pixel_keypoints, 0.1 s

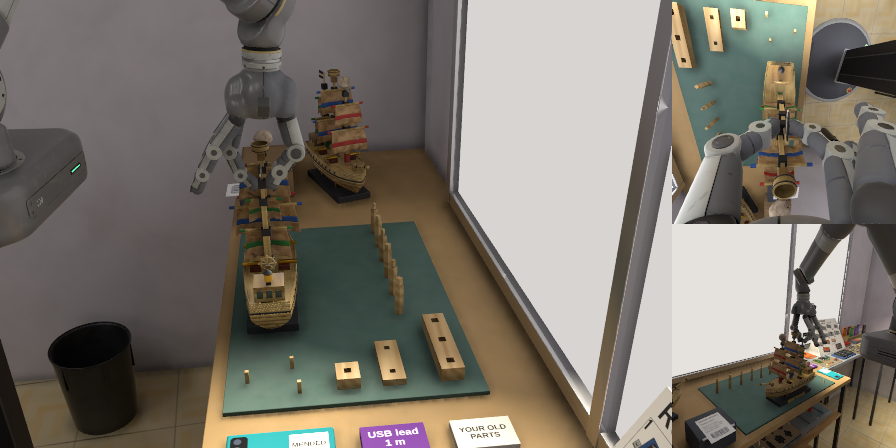R -119 -75 1062, -4 92 40, -100 0 -10, 7, tips 0 -16 175, 30 100 175, 0 14 178, -30 100 175. Base. Camera 668, -3 -90 -43

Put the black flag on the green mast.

R425323500432432500419432500t500516493i500500500m500474488r500500500
